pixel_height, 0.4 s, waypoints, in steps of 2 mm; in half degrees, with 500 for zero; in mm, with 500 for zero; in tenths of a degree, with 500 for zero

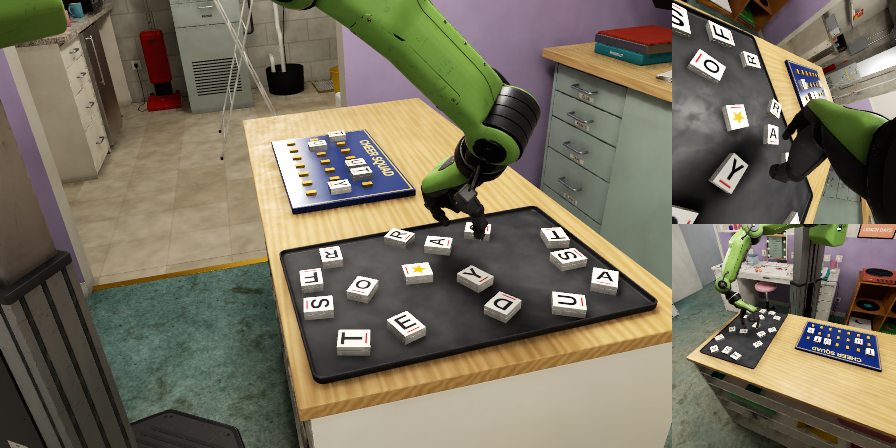R 157 395 698, 32 92 23, -64 4 76, 30, tips 15 16 124, 15 78 126, 7 43 74, -10 40 66. Base. Camera 1344, -3 48 88, 100 7 0

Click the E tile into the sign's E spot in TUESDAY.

R416284474506513518501t500500500m500500499r500500500 B500500500
